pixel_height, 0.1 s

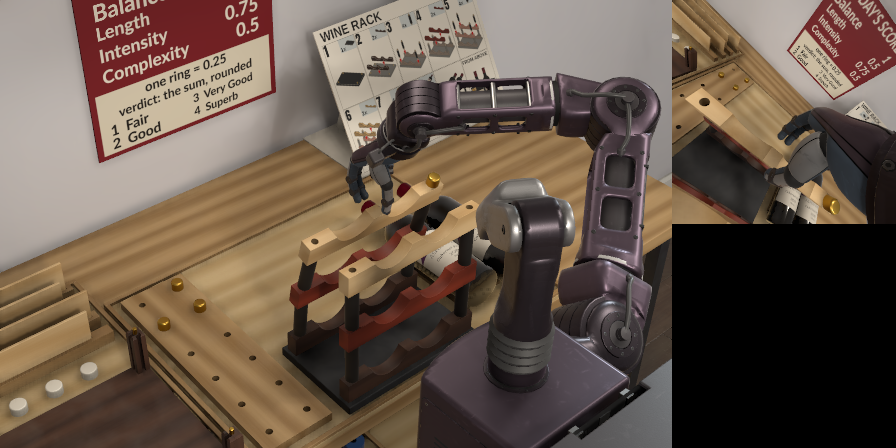R 50 920 1261, 8 99 -9, -63 12 76, 41, tips 12 13 105, 20 66 105, 6 67 106, -9 34 56, -18 33 50. Base. Camera 1209, 0 61 79, 100 1 0

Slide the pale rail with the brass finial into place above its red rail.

R372204283500500500499t500500500i500499500m500500500r500500500l500500500 B500500500
